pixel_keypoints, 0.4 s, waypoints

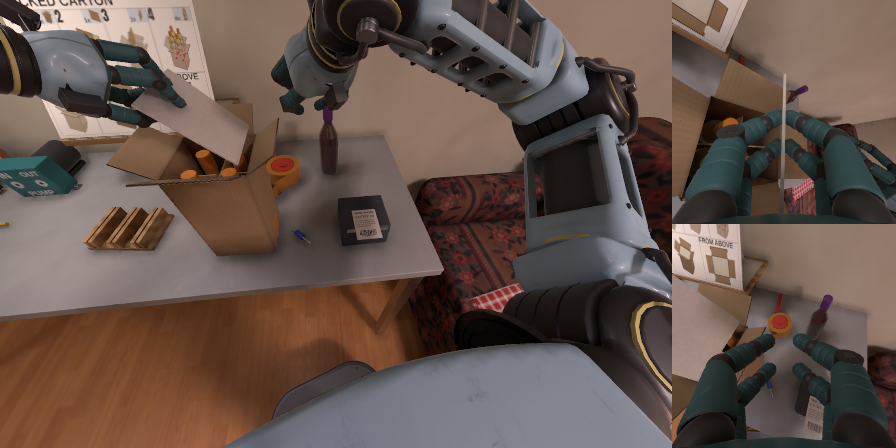R -48 -207 357, -33 -15 93, 90 -34 27, 18, tips 18 -17 131, 19 17 131, -19 17 131, -19 -17 131. L -257 -197 342, 42 -27 86, 71 -49 -50, 0, tips 19 6 130, 19 -6 130, -19 -7 131, -19 6 131. Base. Head -23 52. Camera 508, 0 -62 -79

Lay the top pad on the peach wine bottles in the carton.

R491241498456309498481302501t500499500i500500500m500500500r500500500 L241331636345336585341353591t500477486i500536472m500537470r500464471 B500500500
